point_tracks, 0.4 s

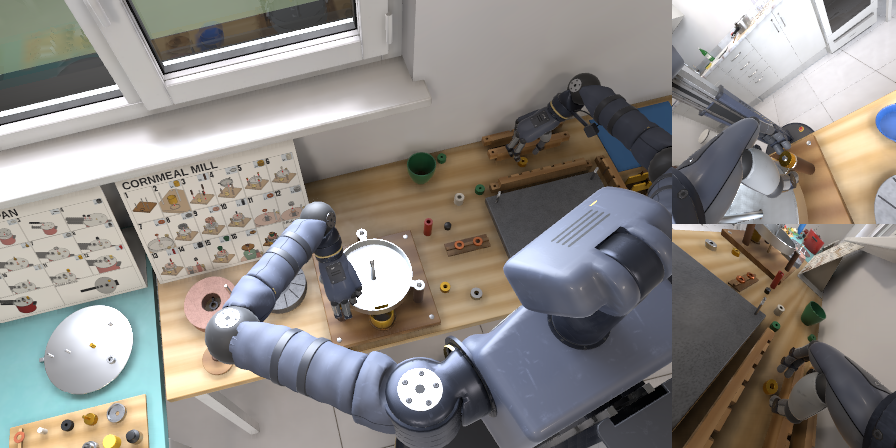R 502 -187 1488, 9 48 87, -97 24 -3, 36, tips 15 22 124, 24 73 125, 7 72 125, -10 40 66, -22 39 59. L 3 173 1262, 9 48 88, -35 -81 48, 34, tips 15 -22 125, 24 -71 125, 6 -71 125, -10 -40 66, -21 -39 59. Base. Camera 1307, -9 -47 -88
0: (535.7, 123.1, 1.383)
1: (535.6, 149.4, 1.489)
2: (515.4, 154.3, 1.487)
3: (0.015, 0.022, 0.124)
4: (0.024, 0.073, 0.125)
5: (0.007, 0.072, 0.125)
6: (-0.010, 0.040, 0.066)
7: (-0.022, 0.039, 0.059)
10: (331.3, 279.8, 1.157)
11: (332.4, 290.0, 1.275)
12: (340.8, 311.3, 1.250)
13: (0.015, -0.022, 0.125)
14: (0.024, -0.071, 0.125)
15: (0.006, -0.071, 0.125)
16: (-0.010, -0.040, 0.066)
17: (-0.021, -0.039, 0.059)
base: (0.000, 0.000, 0.000)

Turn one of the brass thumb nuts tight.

0: (535.7, 123.2, 1.382)
1: (535.8, 149.4, 1.488)
2: (515.4, 154.4, 1.487)
3: (0.015, 0.021, 0.124)
4: (0.024, 0.073, 0.126)
5: (0.007, 0.072, 0.126)
10: (331.4, 280.5, 1.156)
11: (326.0, 296.6, 1.269)
12: (347.7, 305.8, 1.253)
14: (0.024, -0.072, 0.125)
17: (-0.022, -0.039, 0.060)
